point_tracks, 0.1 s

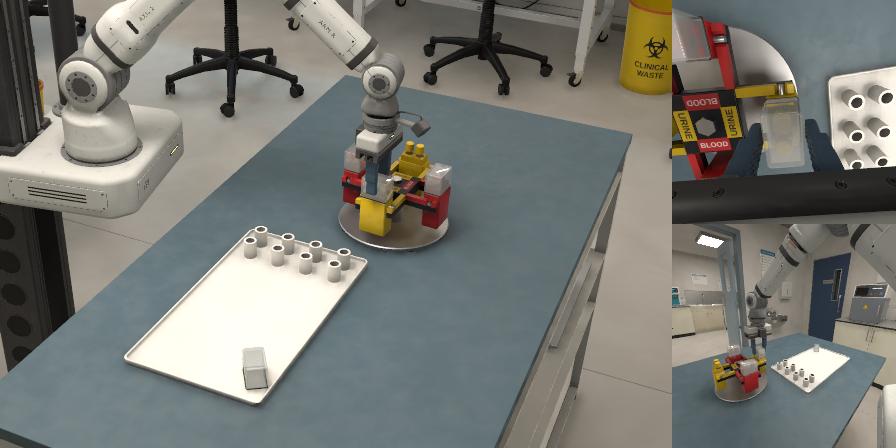R 81 -80 1939, -2 85 52, -48 45 -75, 41. Base. Camera 1093, 3 -85 -53
0: (379.5, 126.2, 1.876)
1: (383.6, 175.4, 1.962)
2: (369.5, 188.5, 1.916)
base: (0.000, 0.000, 0.000)

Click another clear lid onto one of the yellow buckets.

0: (379.5, 126.2, 1.876)
1: (384.0, 174.9, 1.964)
2: (368.9, 189.1, 1.914)
